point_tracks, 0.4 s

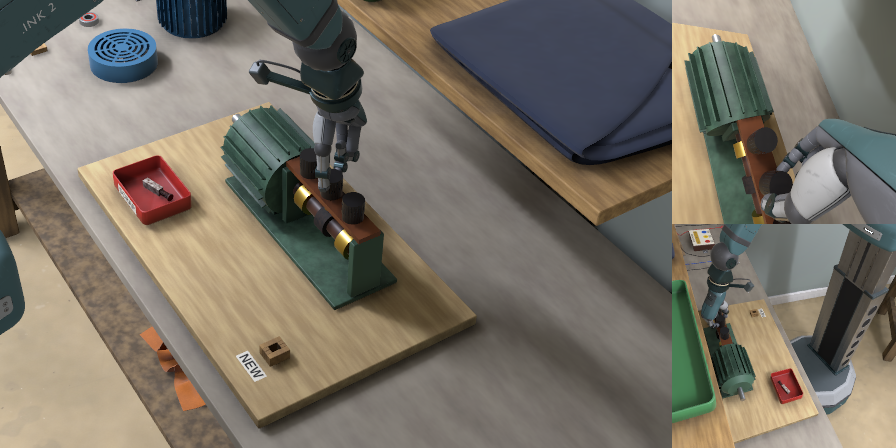R -6 -62 1484, -14 92 36, 44 -27 86, 14, tips 15 26 124, 16 67 125, 6 43 71. Camera 1979, 3 -73 -68
0: (343.1, 89.5, 1.440)
1: (324.8, 179.3, 1.469)
2: (336.1, 173.3, 1.498)
3: (0.015, 0.026, 0.124)
4: (0.016, 0.067, 0.125)
5: (0.006, 0.043, 0.071)

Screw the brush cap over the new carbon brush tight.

0: (370.7, 108.6, 1.412)
1: (325.7, 176.7, 1.476)
2: (338.1, 177.4, 1.488)
3: (0.017, 0.049, 0.117)
4: (0.018, 0.047, 0.118)
5: (0.006, 0.043, 0.067)
